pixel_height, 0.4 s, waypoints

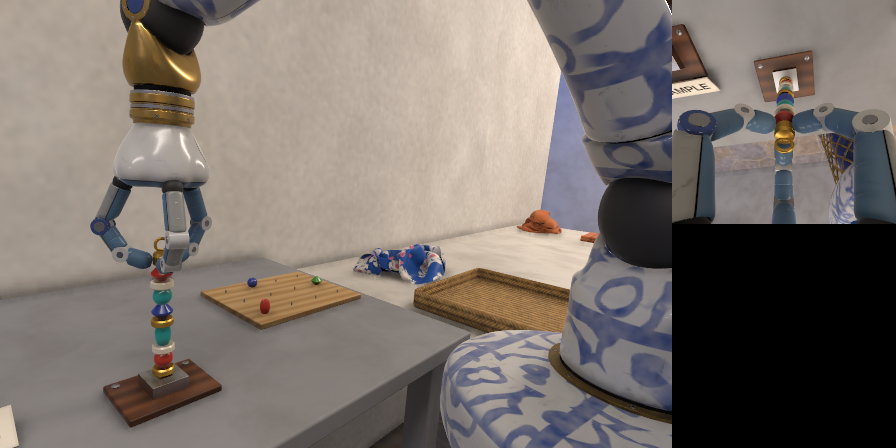R -177 129 417, -1 100 -1, 99 1 11, 19, tips 0 -17 132, 16 8 131, -15 8 132. Base. Camera 272, 1 16 99, 100 -7 0

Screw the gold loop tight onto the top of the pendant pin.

R160266145501402501502t500499500i500500500m499501500 B500500500
